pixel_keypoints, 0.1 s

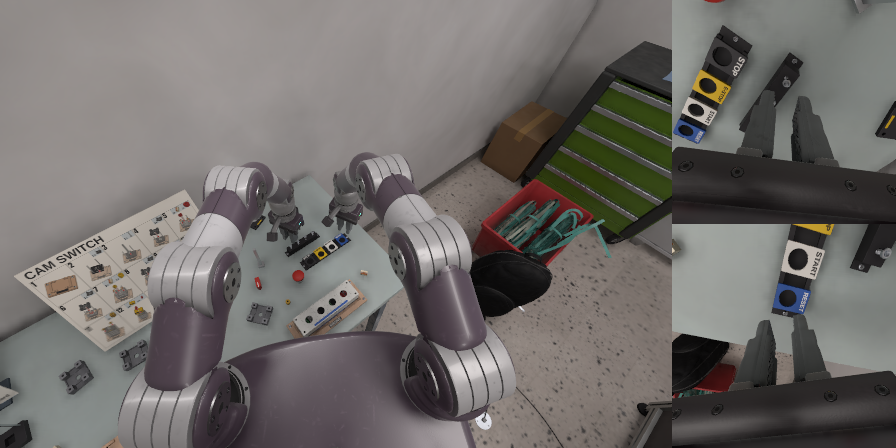R 30 11 973, 0 56 83, -88 -39 26, 20. L -149 40 951, 0 56 83, -89 -38 26, 20. Base. Camera 898, 0 -57 -82

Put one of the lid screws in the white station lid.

R509470500513507500503500500 L448489506 B500500500
